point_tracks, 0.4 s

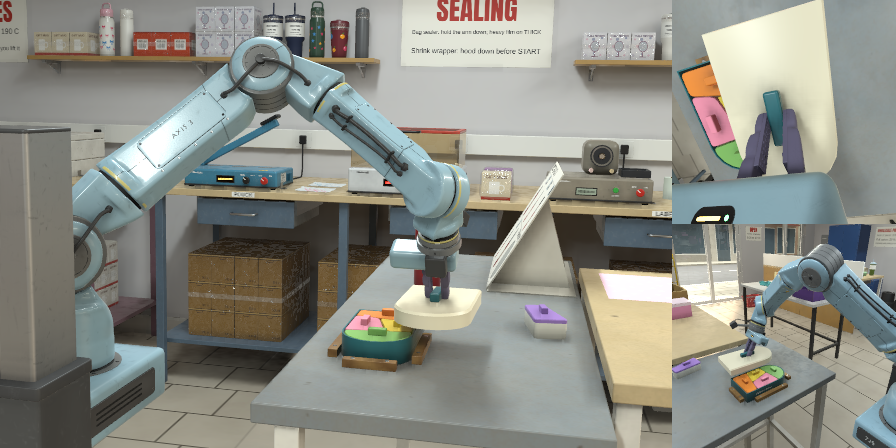R 173 109 1368, 11 83 55, 96 5 -28, 15. Camera 410, 2 -99 -15
0: (437.3, 229.0, 1.302)
1: (430.0, 288.7, 1.372)
2: (451.2, 290.3, 1.363)

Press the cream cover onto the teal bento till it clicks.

0: (436.0, 229.5, 1.301)
1: (431.6, 289.4, 1.370)
2: (443.9, 290.2, 1.366)
